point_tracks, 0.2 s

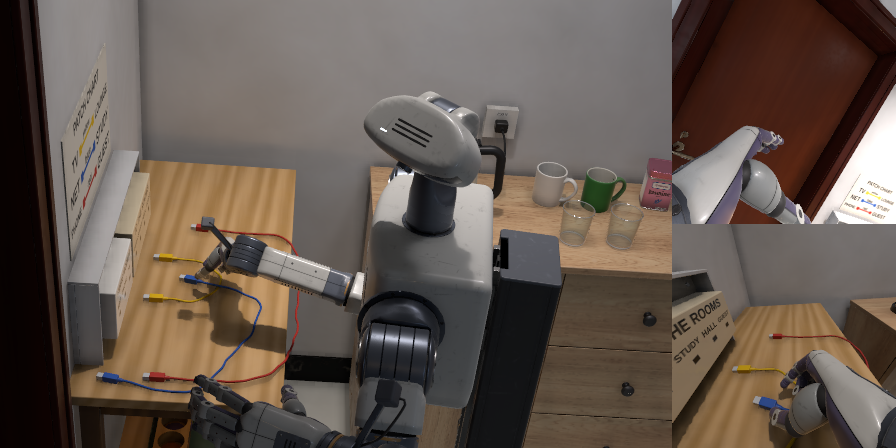R -291 98 2299, -67 50 55, 28 -52 81, 17, tips 15 24 124, 15 69 125, 6 43 74, -10 40 66, -22 39 60. L -111 203 1281, -43 -32 85, 86 14 49, 96, tips 15 12 123, 21 -106 124, 4 -106 125, -13 -107 122, -28 -104 102. Camera 1421, 8 -83 -55
0: (236.4, 240.7, 2.233)
1: (199.5, 272.2, 2.284)
2: (206.0, 262.8, 2.314)
3: (0.015, 0.024, 0.124)
4: (0.015, 0.069, 0.125)
5: (0.006, 0.043, 0.074)
6: (-0.010, 0.040, 0.066)
7: (-0.022, 0.039, 0.060)
10: (282.7, 436.6, 1.180)
11: (286.5, 391.3, 1.310)
12: (200.9, 385.9, 1.253)
13: (0.015, 0.012, 0.123)
14: (0.021, -0.106, 0.124)
15: (0.004, -0.106, 0.125)
16: (-0.013, -0.107, 0.122)
17: (-0.028, -0.104, 0.102)

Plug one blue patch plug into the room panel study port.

0: (233.3, 243.2, 2.238)
1: (197.1, 273.7, 2.292)
2: (202.5, 265.9, 2.317)
3: (0.015, 0.031, 0.123)
4: (0.015, 0.064, 0.124)
5: (0.006, 0.043, 0.073)
6: (-0.010, 0.040, 0.065)
7: (-0.021, 0.039, 0.060)
10: (282.8, 436.6, 1.180)
11: (286.5, 391.3, 1.310)
12: (200.9, 385.9, 1.253)
